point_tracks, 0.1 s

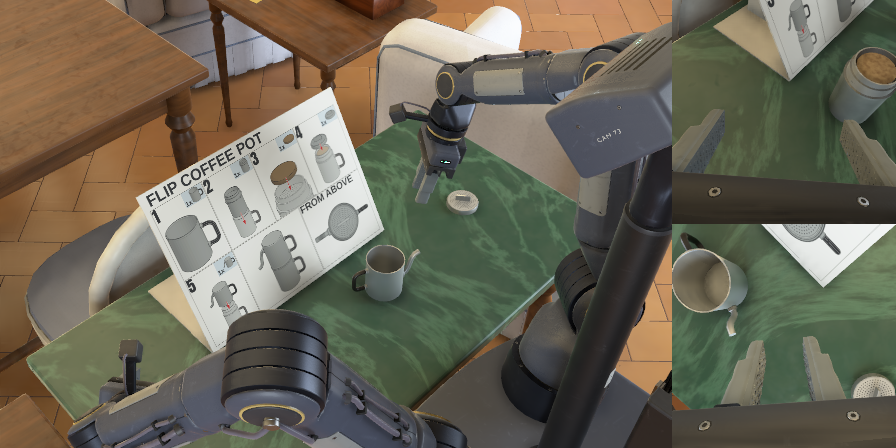R 151 -61 1421, -24 73 64, -6 -67 74, 30. L -242 228 1155, 12 -12 99, 99 12 -11, 94. Camera 1121, 1 -70 -71
0: (441.7, 134.2, 1.344)
1: (422.0, 197.5, 1.402)
2: (418.0, 179.5, 1.439)
10: (137.5, 409.3, 1.037)
11: (205.9, 386.0, 1.149)
12: (130.1, 374.9, 1.161)

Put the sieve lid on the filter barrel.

0: (453.1, 127.6, 1.377)
1: (436.9, 189.4, 1.439)
2: (434.1, 171.7, 1.475)
10: (137.4, 409.2, 1.037)
11: (205.8, 386.0, 1.149)
12: (130.0, 374.9, 1.161)
